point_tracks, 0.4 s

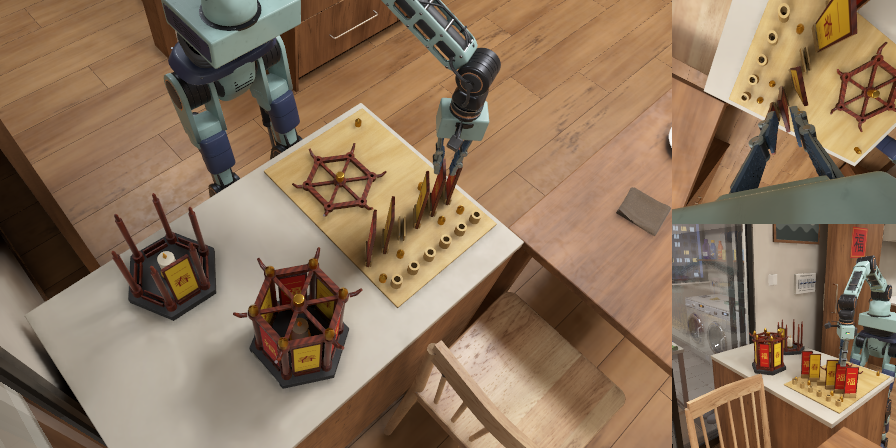R 250 -133 1279, -5 53 85, -100 -8 0, 24. Base. Camera 1190, 4 -52 -85
0: (457.2, 129.0, 1.177)
1: (454.7, 165.1, 1.279)
2: (435.5, 163.5, 1.279)
base: (0.000, 0.000, 0.000)

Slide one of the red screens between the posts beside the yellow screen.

0: (455.3, 134.2, 1.191)
1: (453.0, 169.5, 1.293)
2: (434.0, 168.0, 1.293)
